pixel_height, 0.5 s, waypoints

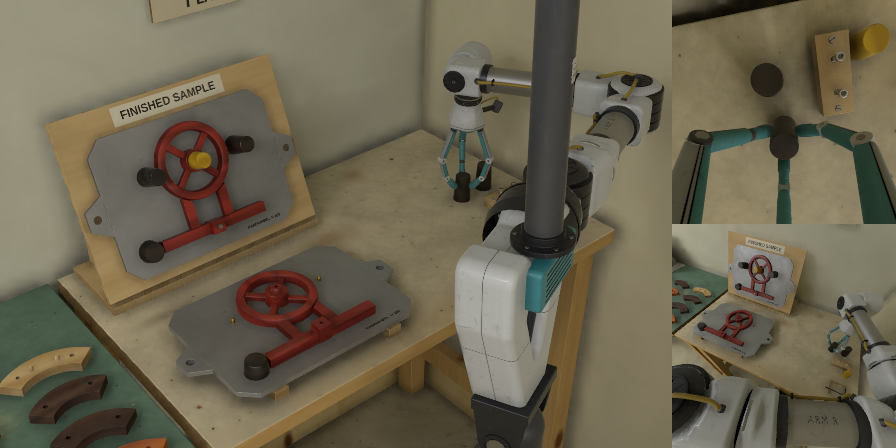R 267 1095 1824, 0 100 0, -3 0 -100, 30, tips 0 -21 199, 18 11 199, -18 11 199. Base. Camera 1141, -1 55 83, 100 2 0

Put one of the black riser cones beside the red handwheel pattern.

R460167085500500500485t500509497i488492496m512493496
